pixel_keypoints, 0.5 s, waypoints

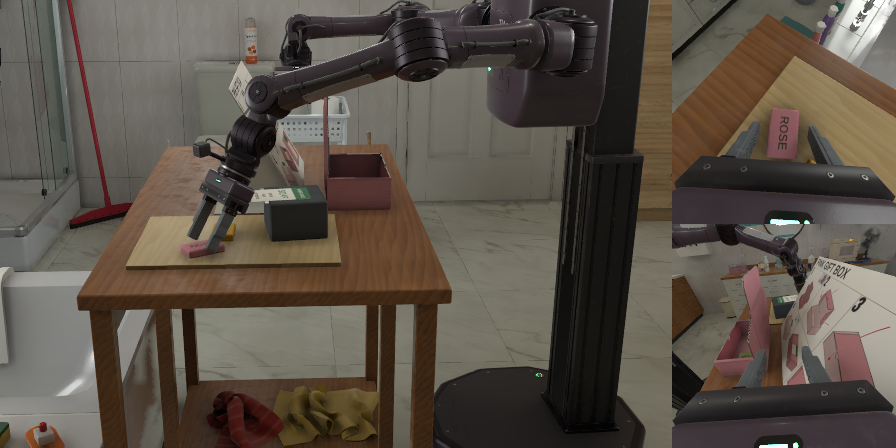R -95 -304 2063, 3 63 -78, -100 1 -3, 50. L -241 26 1553, -44 90 0, -54 -27 80, 69. Base. Camera 1356, 0 -95 -32

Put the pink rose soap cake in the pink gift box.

R461275500475311500447310500 L394438500359519493373532508 B500500500
